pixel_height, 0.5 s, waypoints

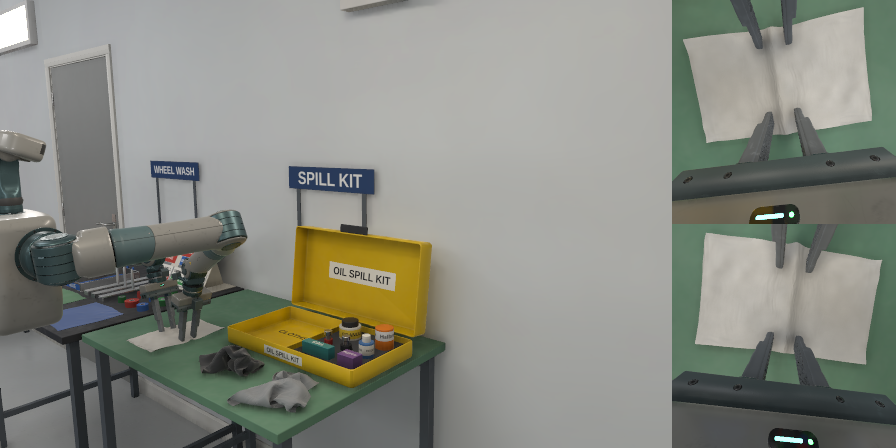R -523 680 1838, -19 97 17, 67 0 74, 36. L -620 680 1927, 19 97 -17, -67 0 -74, 36. Base. Camera 697, 0 16 99, 100 1 0

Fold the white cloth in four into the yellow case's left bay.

R187335016500499500486 L166326016500500500488 B500500500
